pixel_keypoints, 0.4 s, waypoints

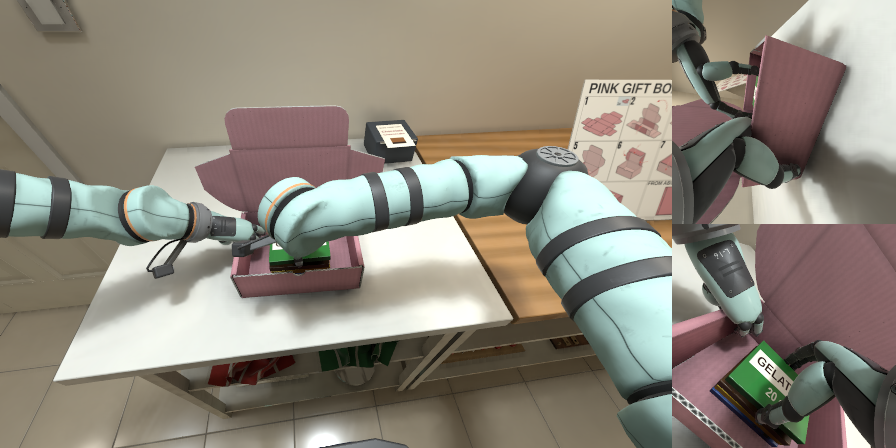R -70 39 508, -2 67 74, -11 -74 67, 64, tips 13 3 105, 17 80 106, 3 81 105. L -177 31 558, 0 21 98, -100 7 -2, 5, tips 13 -28 104, 18 -45 105, 4 -46 104. Base. Head -8 38. Camera 1322, 3 -67 -74

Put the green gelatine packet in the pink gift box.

R457465517463557524462512506t500499500i500501500m500501500 L391505501409522501418520501t500501500i500499500m500499500
